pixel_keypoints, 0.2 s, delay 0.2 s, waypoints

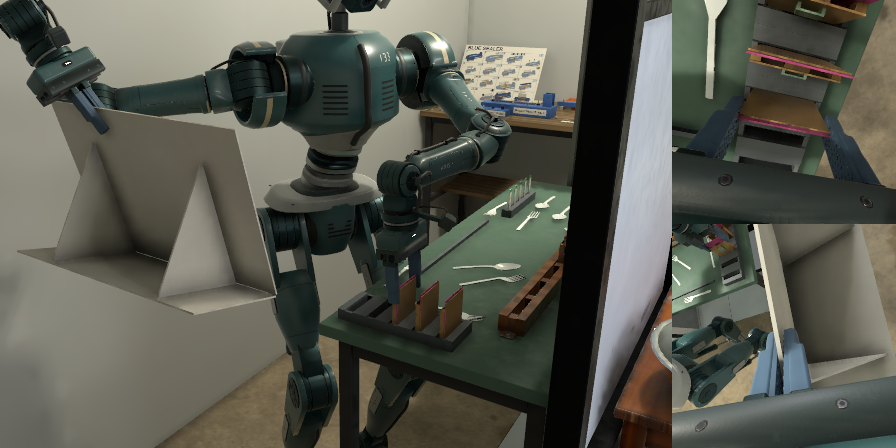R -383 -165 1129, 58 80 16, -53 53 -66, 3. L 127 119 1258, 8 95 30, -54 29 -79, 72. Base. Camera 623, -1 -94 -34

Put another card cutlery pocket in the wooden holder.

R221260499273347498265354501 L565476492557582494579557490 B500500500
